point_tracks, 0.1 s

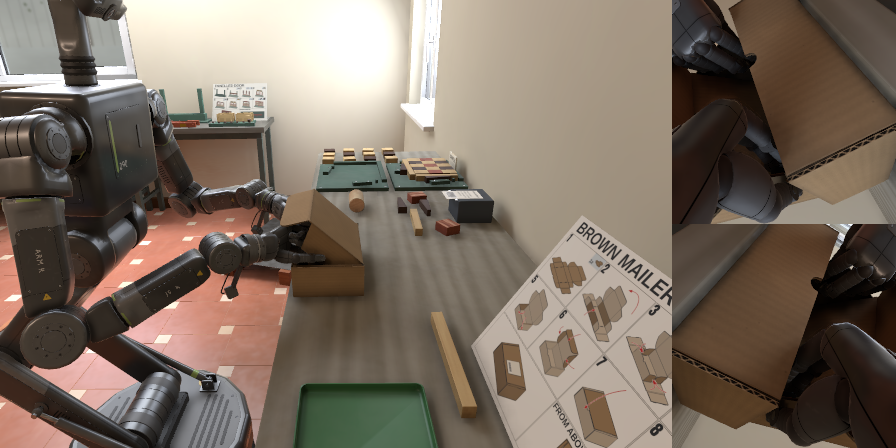R -37 69 947, 98 20 1, 7 -39 92, 0, tips 13 31 124, 24 46 123, 6 45 124, -10 43 54, -22 42 50. L -38 -3 1118, 98 14 14, -8 -38 92, 0, tips 14 -32 124, 25 -45 124, 6 -45 121, -10 -43 54, -22 -42 51. Base. Camera 1304, -2 -92 -39
0: (266.2, 243.0, 0.946)
1: (318.2, 255.8, 0.938)
2: (319.2, 251.7, 0.957)
3: (0.013, 0.031, 0.124)
4: (0.024, 0.046, 0.123)
5: (0.006, 0.045, 0.124)
6: (-0.010, 0.043, 0.054)
7: (-0.022, 0.042, 0.050)
10: (275.4, 215.5, 1.101)
11: (320.6, 220.5, 1.127)
12: (320.9, 223.3, 1.108)
13: (0.014, -0.032, 0.124)
14: (0.025, -0.045, 0.124)
15: (0.006, -0.045, 0.121)
16: (-0.010, -0.043, 0.054)
17: (-0.022, -0.042, 0.051)
base: (0.000, 0.000, 0.000)

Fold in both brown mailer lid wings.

0: (267.3, 244.1, 0.946)
1: (319.1, 257.7, 0.939)
2: (320.1, 253.1, 0.960)
3: (0.014, 0.029, 0.124)
4: (0.025, 0.047, 0.124)
5: (0.006, 0.047, 0.124)
6: (-0.010, 0.043, 0.056)
7: (-0.022, 0.042, 0.051)
10: (276.1, 216.6, 1.102)
11: (321.0, 222.5, 1.128)
12: (321.4, 225.4, 1.110)
13: (0.020, -0.054, 0.116)
14: (0.019, -0.035, 0.119)
15: (0.005, -0.043, 0.120)
16: (-0.010, -0.043, 0.056)
17: (-0.021, -0.042, 0.051)
